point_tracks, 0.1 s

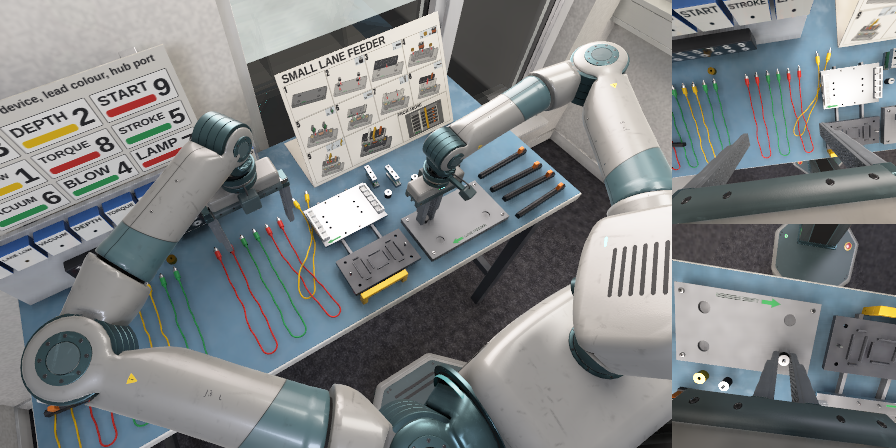R 234 -19 1035, 4 52 85, -87 44 -23, 19. L -158 10 812, 4 53 85, 87 -44 23, 128. Base. Camera 1775, -4 -52 -85
0: (432.1, 188.6, 0.933)
1: (430.4, 212.6, 1.040)
2: (418.2, 219.1, 1.031)
10: (244.1, 193.7, 0.710)
11: (290.2, 212.3, 0.829)
12: (224.5, 244.5, 0.795)
base: (0.000, 0.000, 0.000)

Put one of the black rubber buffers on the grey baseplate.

0: (432.1, 188.9, 0.935)
1: (432.0, 212.0, 1.043)
2: (416.7, 220.2, 1.031)
10: (244.2, 193.6, 0.711)
11: (290.2, 212.3, 0.830)
12: (224.6, 244.4, 0.796)
base: (0.000, 0.000, 0.001)
